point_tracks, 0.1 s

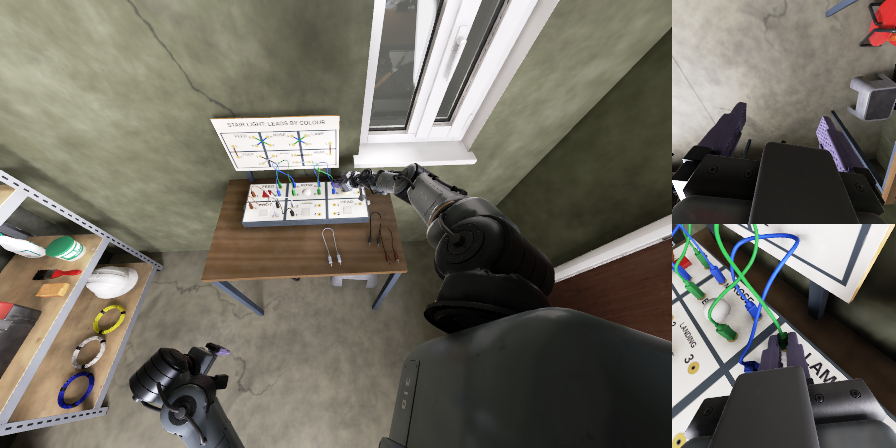R -4 -197 1087, -68 -5 73, 53 -71 46, 12. L -332 396 599, 0 54 84, 36 -78 50, 94. Base. Head -69 57. Camera 1669, 0 -54 -84
0: (352.4, 180.0, 0.999)
1: (332.4, 184.4, 1.079)
2: (335.9, 180.3, 1.094)
10: (185.6, 371.8, 0.498)
11: (223.9, 348.3, 0.628)
12: (196.4, 396.0, 0.570)
base: (0.000, 0.000, 0.000)
head: (-1.200, 0.998)

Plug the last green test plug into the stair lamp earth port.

0: (352.4, 180.3, 1.000)
1: (331.5, 185.8, 1.077)
2: (336.7, 179.8, 1.098)
10: (185.7, 371.9, 0.498)
11: (223.9, 348.5, 0.628)
12: (196.5, 396.2, 0.570)
head: (-1.199, 0.999)
